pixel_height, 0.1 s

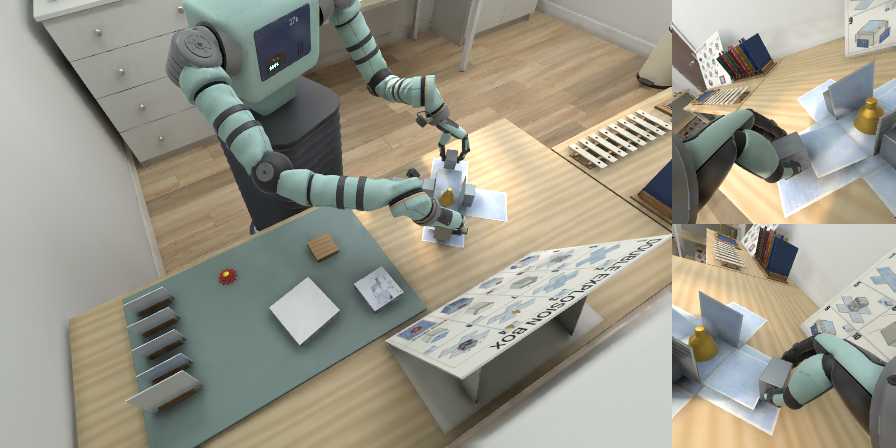R 220 697 498, 11 93 34, 95 0 -31, 34, tips 12 15 104, 17 62 105, 3 62 105. L 281 696 732, -4 95 -31, -98 2 18, 24, tips 10 -21 104, 17 -57 105, 3 -58 105. Base. Camera 740, -5 80 60, 100 7 0

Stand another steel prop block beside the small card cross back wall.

R445219060499499500485t504527492i501483495m500490498 L451155059500500500485t505473490i499517494m500510497 B500500500
